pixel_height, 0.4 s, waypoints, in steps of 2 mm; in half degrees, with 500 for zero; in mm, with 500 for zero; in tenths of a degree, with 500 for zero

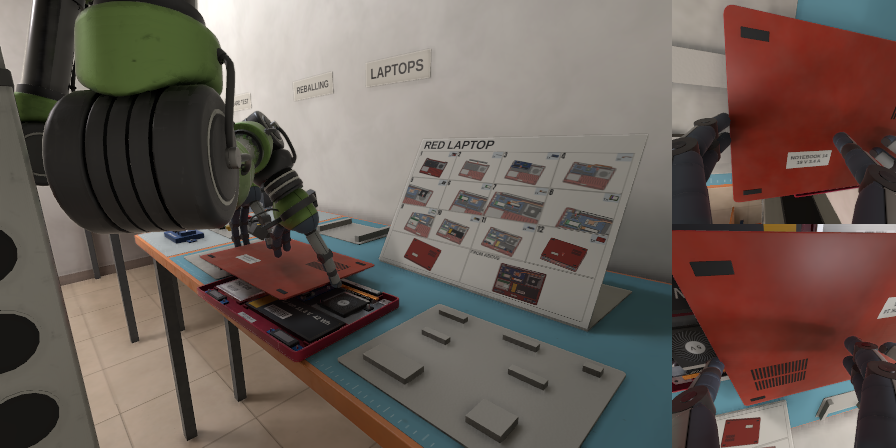R -66 229 648, 8 93 37, -70 -21 68, 126, tips 0 -75 145, 12 73 146, -12 73 146. L -193 230 800, 14 98 -15, 66 -20 -72, 111, tips 0 64 145, 12 -64 147, -12 -65 147. Base. Camera 1089, -1 24 97, 100 5 0

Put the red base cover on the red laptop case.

R315283426500499501490t500516504i500500500m500500500 L257257426499500499484t500500500i500514502m500514502 B500500500
